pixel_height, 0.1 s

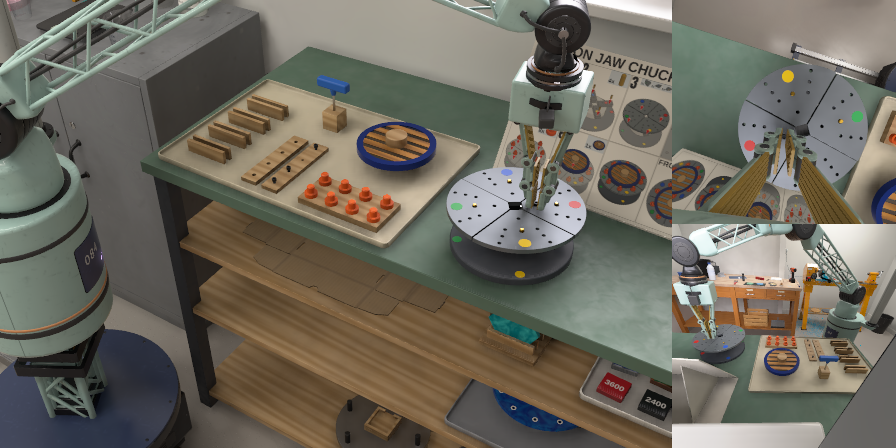R 333 906 1218, 1 100 0, -91 1 42, 7. Base. Camera 1025, -2 62 78, 100 4 0

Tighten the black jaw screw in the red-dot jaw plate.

R537194119501543500493 B500500500
